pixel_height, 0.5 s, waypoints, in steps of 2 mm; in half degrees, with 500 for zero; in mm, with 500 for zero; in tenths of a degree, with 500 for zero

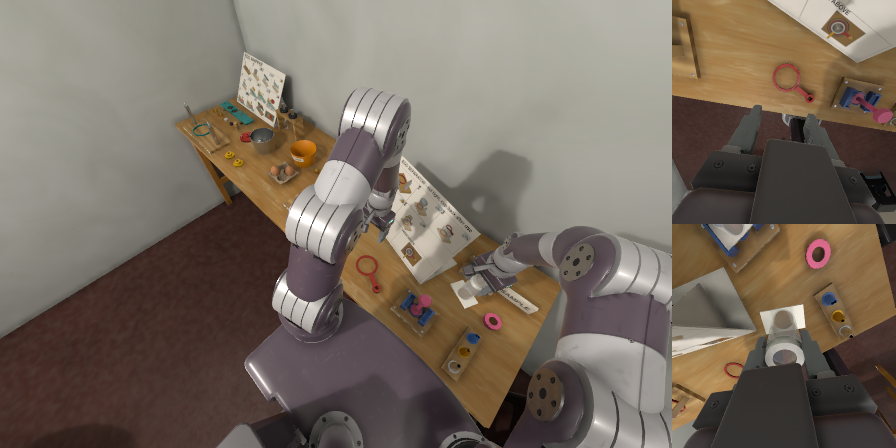R 426 717 269, 1 100 1, 33 0 -94, 46. L 122 683 435, 0 100 0, 70 0 -71, 62. Base. Camera 1734, 0 83 56, 100 0 0

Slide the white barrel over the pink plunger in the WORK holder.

R458280535499464500490 L372231526500500500500 B500500500
